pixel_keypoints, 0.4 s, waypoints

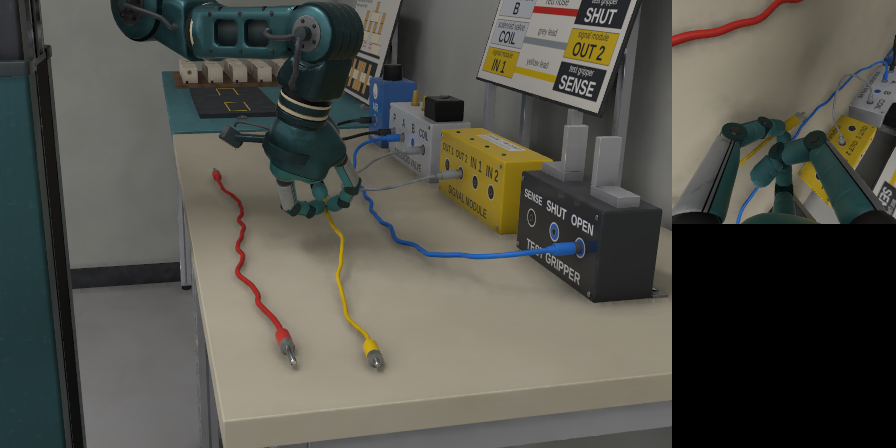R -17 -29 1036, 18 56 81, 68 -67 31, 11, tips 0 -7 148, -19 -11 99, -11 6 151. Base. Camera 1145, 1 -96 -29

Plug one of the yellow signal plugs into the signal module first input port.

R471344540507437530519422521t500510494i500500500m510494494 B500500500
